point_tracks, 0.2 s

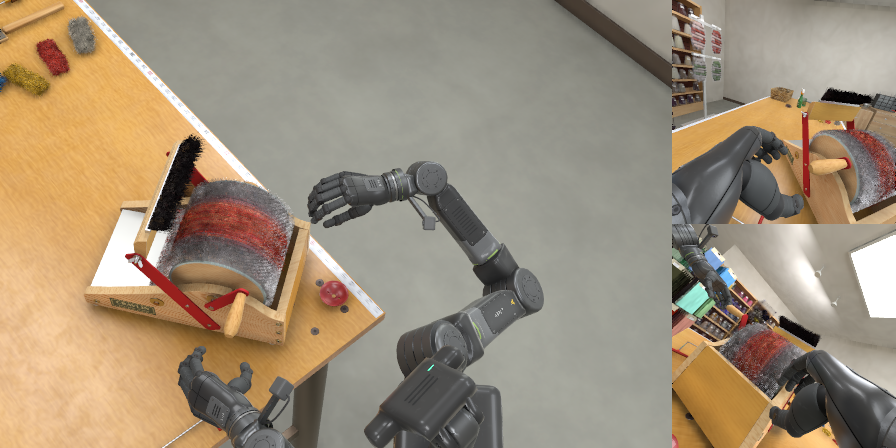R -26 -9 1667, -79 51 35, -54 -28 -80, 30, tips 15 25 124, 21 70 125, 4 69 125, -13 70 122, -28 73 109. L -187 226 1396, 0 -35 94, 95 30 12, 60, tips 15 -9 125, 21 -84 126, 4 -84 126, -12 -85 122, -28 -87 109. Camera 1541, 6 -54 -84
0: (371.0, 186.5, 1.625)
1: (328.8, 222.2, 1.687)
2: (314.8, 214.9, 1.647)
3: (0.015, 0.025, 0.124)
4: (0.021, 0.070, 0.125)
5: (0.004, 0.069, 0.125)
6: (-0.013, 0.070, 0.122)
7: (-0.028, 0.073, 0.109)
10: (211.1, 400.8, 1.283)
11: (244.3, 367.9, 1.400)
12: (197.5, 354.0, 1.391)
13: (0.015, -0.009, 0.125)
14: (0.021, -0.084, 0.126)
15: (0.004, -0.084, 0.126)
16: (-0.012, -0.085, 0.122)
17: (-0.028, -0.087, 0.109)

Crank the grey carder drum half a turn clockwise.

0: (381.3, 174.7, 1.602)
1: (340.8, 212.9, 1.672)
2: (321.4, 202.4, 1.616)
3: (0.015, 0.014, 0.124)
4: (0.021, 0.078, 0.125)
5: (0.004, 0.079, 0.125)
6: (-0.013, 0.079, 0.122)
7: (-0.027, 0.082, 0.109)
10: (210.4, 417.2, 1.270)
11: (244.2, 382.8, 1.387)
12: (196.8, 368.8, 1.378)
15: (0.004, -0.085, 0.126)
16: (-0.012, -0.084, 0.122)
